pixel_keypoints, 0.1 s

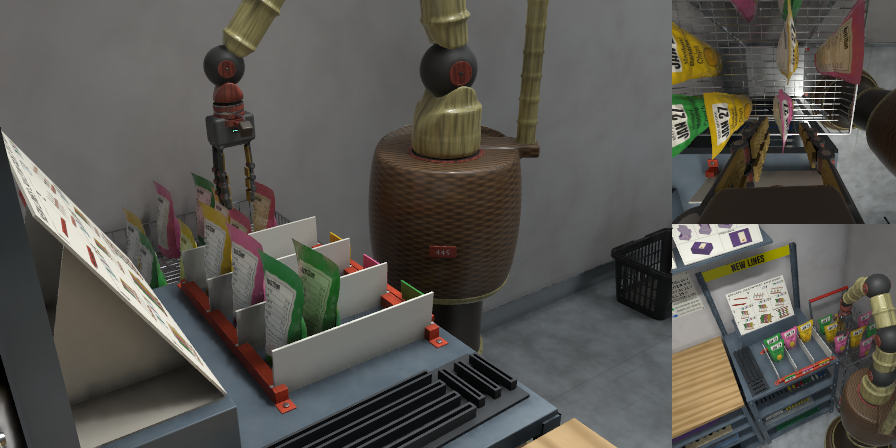R -215 -63 1382, 4 92 40, 83 -25 50, 46. Base. Camera 600, -3 -92 -40

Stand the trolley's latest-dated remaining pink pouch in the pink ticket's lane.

R396379501 B500500500
